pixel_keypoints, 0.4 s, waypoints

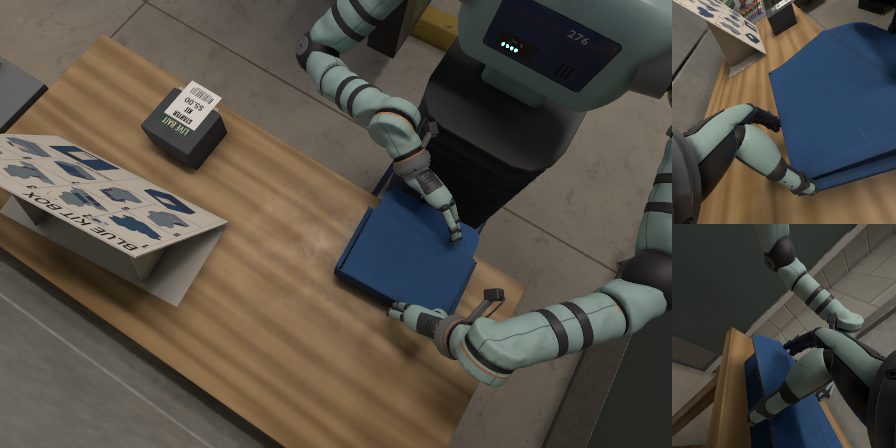R 193 -6 825, 21 64 74, 48 59 -65, 81, tips 15 -15 101, 18 88 105, 2 89 105. L 153 161 798, 18 11 98, 96 20 -20, 81, tips 13 10 103, 15 -87 105, 3 -86 106. Base. Camera 1732, 4 -30 -95

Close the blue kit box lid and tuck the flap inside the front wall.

R603428481589481478610532473t492512503i500501499m500501500 L584642506608640507558621504t500497501i502500500m500498499 B500500500
